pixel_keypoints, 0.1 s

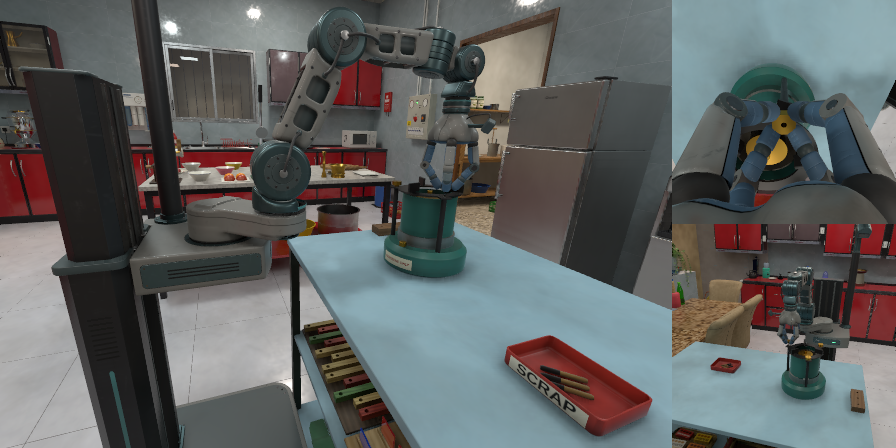R 269 -99 769, -2 96 30, -94 -12 33, 20, tips 0 -19 156, 19 0 157, 0 19 156, -19 0 157. Base. Camera 374, 2 -96 -29

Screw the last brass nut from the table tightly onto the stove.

R614366502613442505603441499t500511495i480499489m500482491r519499490 B500500500
